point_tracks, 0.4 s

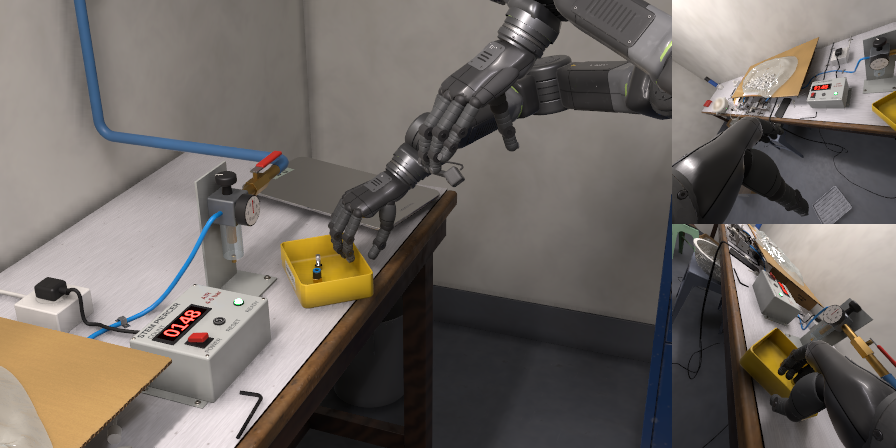R 42 47 1582, -18 91 37, -86 4 -50, 31, tips 15 24 124, 21 69 125, 4 71 125, -12 69 122, -28 73 109. L 165 -92 1177, 4 90 44, 93 -19 30, 96, tips 15 12 123, 21 -106 124, 4 -106 125, -13 -107 122, -28 -104 102. Camera 1522, -4 -90 -44
0: (374.2, 184.6, 1.538)
1: (373.2, 250.7, 1.595)
2: (347.1, 252.2, 1.569)
3: (0.015, 0.024, 0.124)
4: (0.021, 0.069, 0.125)
5: (0.004, 0.071, 0.125)
6: (-0.012, 0.069, 0.122)
7: (-0.028, 0.073, 0.109)
10: (470.5, 54.3, 1.124)
11: (510.0, 141.2, 1.194)
12: (426.2, 157.0, 1.159)
13: (0.015, 0.012, 0.123)
14: (0.021, -0.106, 0.124)
15: (0.004, -0.106, 0.125)
16: (-0.013, -0.107, 0.122)
17: (-0.028, -0.104, 0.102)

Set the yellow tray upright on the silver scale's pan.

0: (374.3, 192.9, 1.543)
1: (371.6, 258.5, 1.599)
2: (349.2, 259.9, 1.577)
3: (0.015, 0.029, 0.123)
4: (0.021, 0.065, 0.125)
5: (0.004, 0.068, 0.126)
6: (-0.012, 0.067, 0.122)
7: (-0.028, 0.069, 0.109)
10: (470.5, 54.4, 1.124)
11: (509.9, 141.3, 1.194)
12: (426.1, 157.0, 1.159)
